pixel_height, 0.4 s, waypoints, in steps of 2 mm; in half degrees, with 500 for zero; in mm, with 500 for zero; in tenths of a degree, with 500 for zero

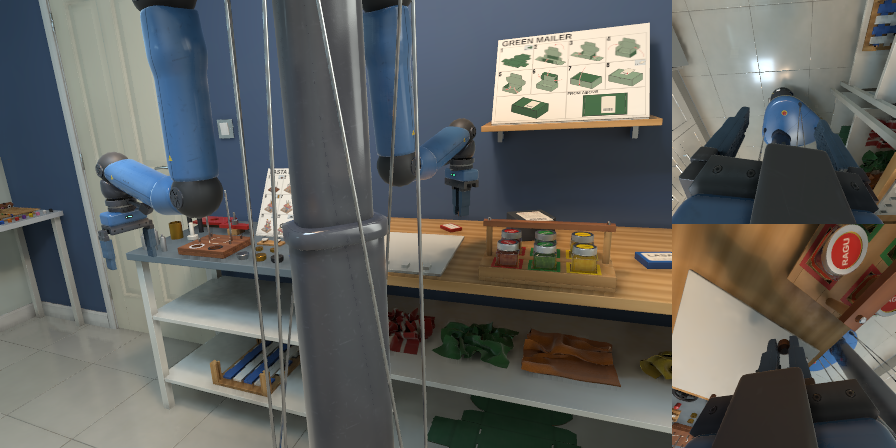R 337 334 1299, 0 100 0, 35 0 -94, 17. L -530 339 1084, 0 100 0, 63 0 78, 94. Base. Camera 1284, -2 26 97, 100 7 0

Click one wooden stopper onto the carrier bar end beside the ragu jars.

R481204487499501500494 L131257473 B500500500
